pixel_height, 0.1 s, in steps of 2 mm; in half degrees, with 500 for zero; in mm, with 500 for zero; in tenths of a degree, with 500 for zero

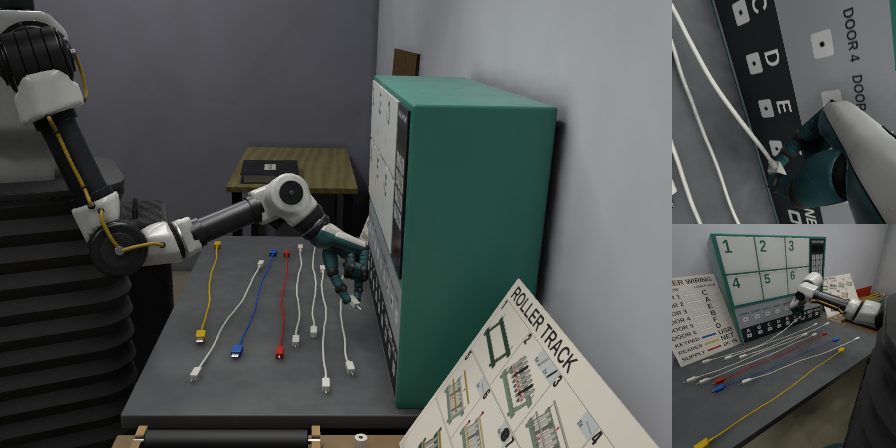R 39 476 1142, 19 88 -43, 88 5 48, 0, tips 14 37 125, 16 59 126, 6 45 63, -10 42 56, -22 42 51. Base. Camera 1386, 1 28 96, 100 -2 0

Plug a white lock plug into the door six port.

R346290460499481498499t502513496i501487496m500500500r499501499l500500500 B500500500
